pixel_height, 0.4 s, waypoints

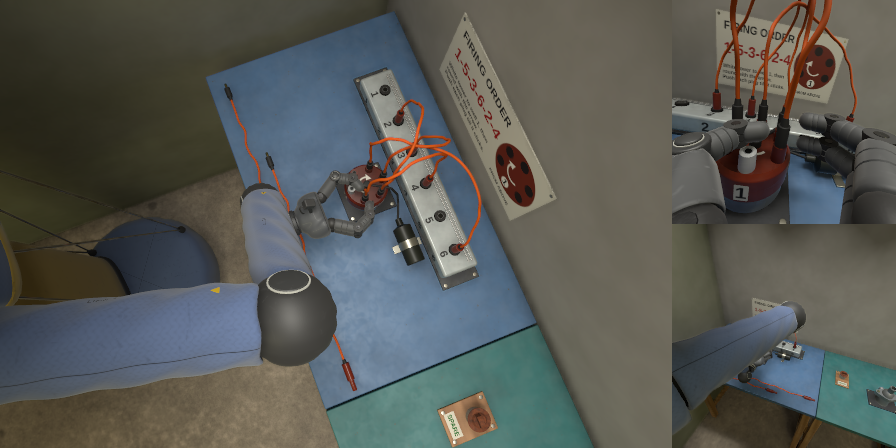R 76 1000 248, 93 2 36, 36 -12 -93, 33, tips 0 -29 159, 15 27 160, -15 27 160. Base. Camera 1121, 0 98 18, 100 0 0

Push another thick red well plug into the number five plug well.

R366195121500500500499t500501500i500499500m500500500 B500500500
